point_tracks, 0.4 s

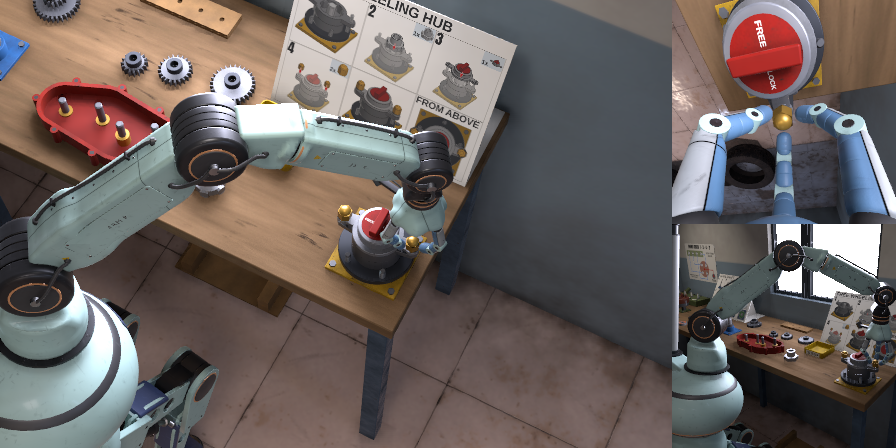R 134 25 1932, -2 47 88, 93 -31 19, 29, tips 0 -23 146, 19 11 146, -20 11 147. Base. Camera 1834, 1 -47 -88
0: (418.5, 203.6, 1.827)
1: (399.4, 242.1, 1.928)
2: (425.6, 233.1, 1.937)
3: (0.000, -0.023, 0.146)
4: (0.019, 0.011, 0.146)
5: (-0.020, 0.011, 0.147)
base: (0.000, 0.000, 0.000)

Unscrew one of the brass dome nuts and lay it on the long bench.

0: (418.1, 204.1, 1.827)
1: (400.0, 230.9, 1.939)
2: (424.7, 245.0, 1.927)
3: (0.000, -0.022, 0.146)
4: (0.020, 0.011, 0.147)
5: (-0.020, 0.012, 0.147)
